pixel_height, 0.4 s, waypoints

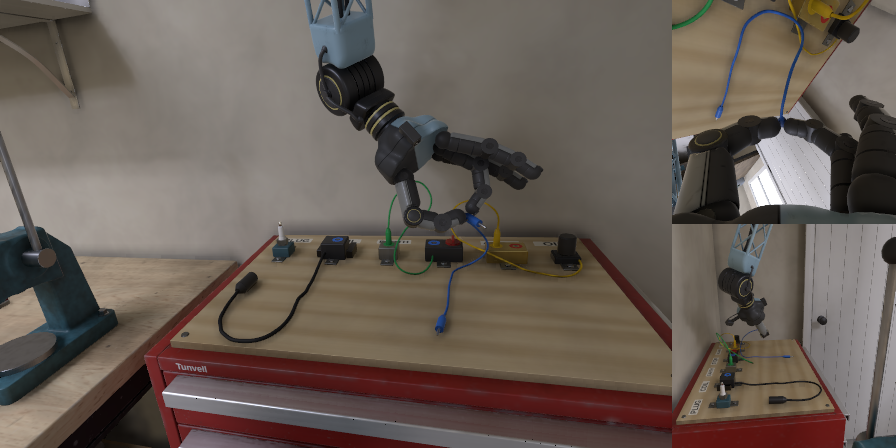R 178 192 550, 56 70 -43, 82 -54 19, 3, tips 0 -16 158, 30 94 176, 0 10 161, -30 94 176. Camera 315, -3 33 95, 100 9 0

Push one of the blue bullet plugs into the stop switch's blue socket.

R460206123544514476497t500518489i500500500m500471479r500500500
